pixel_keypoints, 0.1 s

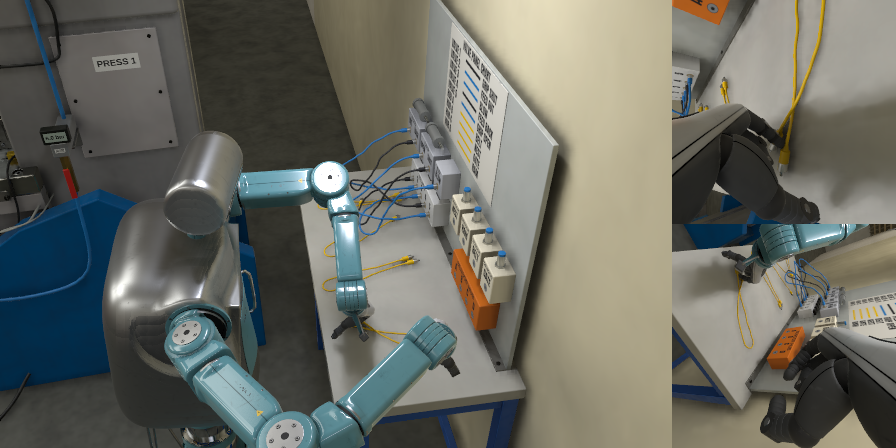R 226 264 1256, 51 64 57, -13 -60 79, 13, tips 17 28 106, 17 67 108, 6 44 75. L 30 266 1650, -43 62 66, -67 27 -69, 51, tips 15 -1 124, 15 -92 126, 7 -44 74. Base. Camera 1245, -2 -79 -61

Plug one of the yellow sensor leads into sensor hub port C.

R588650500616708502612693498t499500500i500500500m500500500 L538608508506655506526638509t500499500i500500500m500500500 B500500500
